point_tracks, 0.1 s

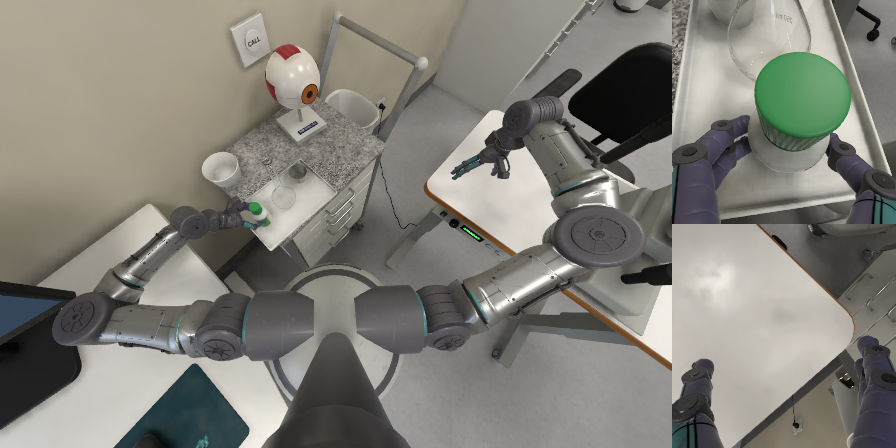R 343 -125 554, 0 36 93, -100 4 -1, 83, tips 0 -50 96, 8 49 97, -8 49 97. L -219 -25 629, 59 -13 79, 56 77 -30, 40, tips 0 28 96, 8 -24 97, -8 -23 97. Camera 631, 0 -36 -93
0: (508.8, 137.7, 0.442)
1: (494.4, 171.7, 0.555)
2: (453.1, 173.2, 0.554)
3: (0.000, -0.050, 0.096)
4: (0.008, 0.049, 0.097)
5: (-0.008, 0.049, 0.097)
10: (213.2, 218.8, 0.533)
11: (262.0, 222.2, 0.620)
12: (252.3, 206.1, 0.637)
13: (0.000, 0.028, 0.096)
14: (0.008, -0.024, 0.097)
15: (-0.008, -0.023, 0.097)

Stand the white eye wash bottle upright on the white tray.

0: (508.8, 137.6, 0.443)
1: (494.4, 171.7, 0.555)
2: (453.1, 173.1, 0.554)
10: (211.5, 218.5, 0.529)
11: (261.0, 222.2, 0.616)
12: (251.0, 205.6, 0.634)
13: (0.000, 0.029, 0.096)
14: (0.008, -0.025, 0.097)
